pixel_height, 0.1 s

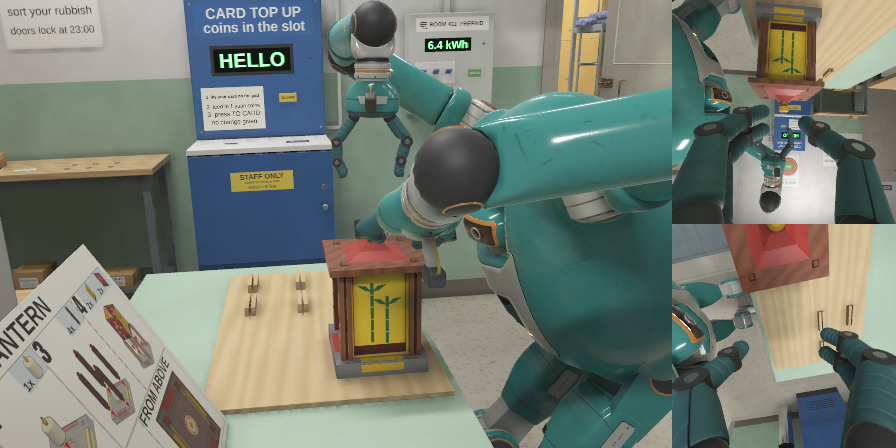R 54 176 966, -3 100 0, -100 -3 4, 79, tips 0 -49 146, 12 48 147, -12 48 147. L 71 206 670, -11 49 86, -99 0 -13, 31, tips 0 25 145, 12 -24 147, -12 -24 147. Base. Camera 464, -1 27 96, 100 3 0

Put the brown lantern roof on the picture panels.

R369162292501500499501t500500500i500500500m500501500 L398233259500500500499t500500500i500500500m500500500 B500500500
